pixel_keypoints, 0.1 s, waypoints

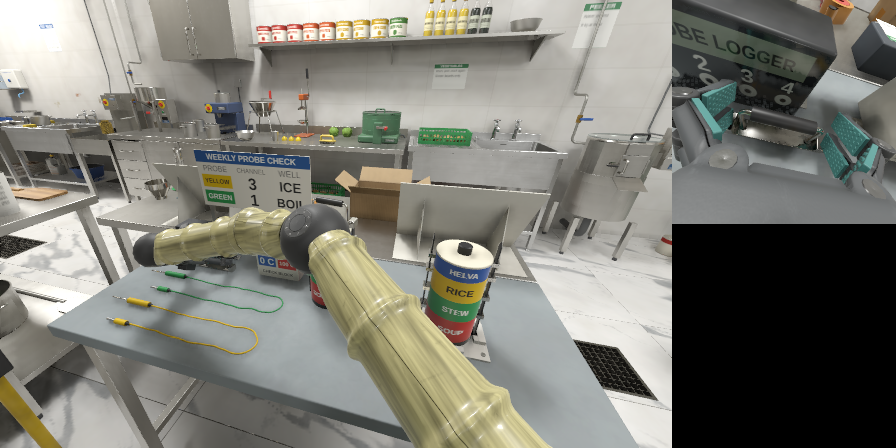R -398 101 902, 24 16 96, 96 12 -26, 112. Head -6 26. Camera 531, 0 -90 -44

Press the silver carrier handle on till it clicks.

R352541500362540501397549499 E503502
